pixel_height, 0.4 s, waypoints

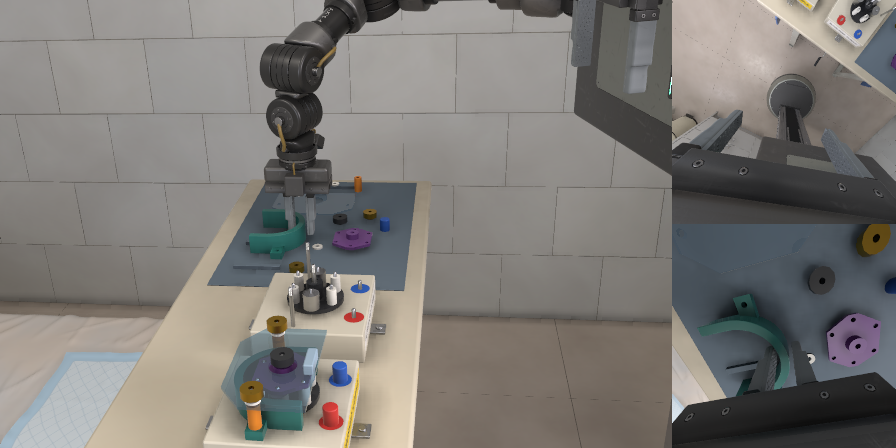R -88 598 1289, -1 100 0, 99 1 -14, 23. L 283 221 854, 0 100 0, -18 0 98, 110. Base. Camera 623, -2 42 91, 100 4 0

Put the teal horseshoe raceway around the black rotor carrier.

R300225027500500500477 L606066403500500500500 B500500500
